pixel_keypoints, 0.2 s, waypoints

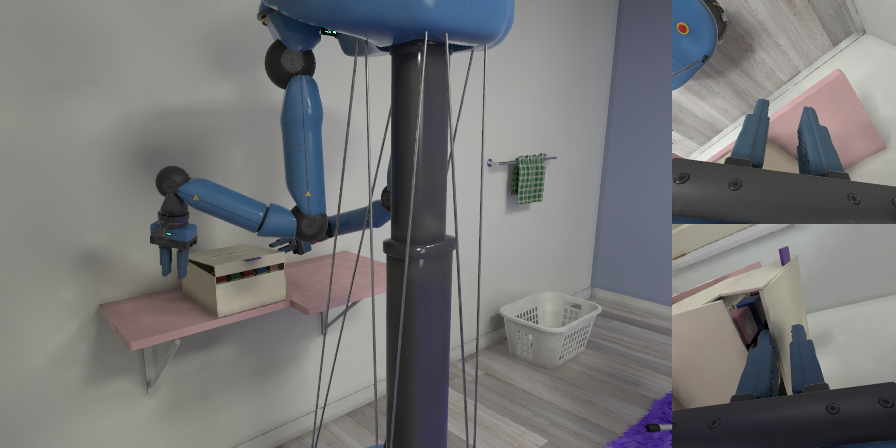R -198 81 1550, -77 31 -56, -23 -95 -21, 17. L -390 114 1151, -11 93 35, -97 -17 15, 30. Base. Camera 556, -1 -98 -21

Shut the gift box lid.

R468518500440545501437529501 L338500500 B500500500
